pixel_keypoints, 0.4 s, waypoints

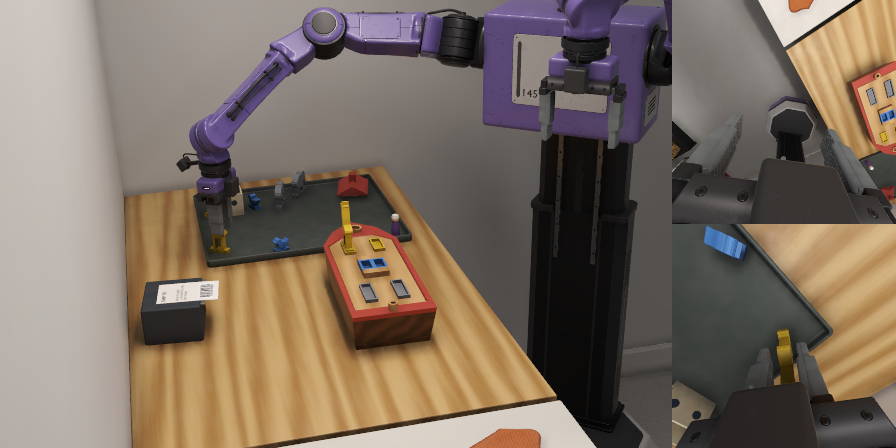R -251 4 2107, 5 91 41, -36 40 -84, 30. L 376 -138 1483, 5 91 41, -87 -16 47, 94. Base. Camera 1739, -4 -91 -41

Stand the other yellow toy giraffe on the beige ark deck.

R381434503391503503380517503 L745252500 B500500500
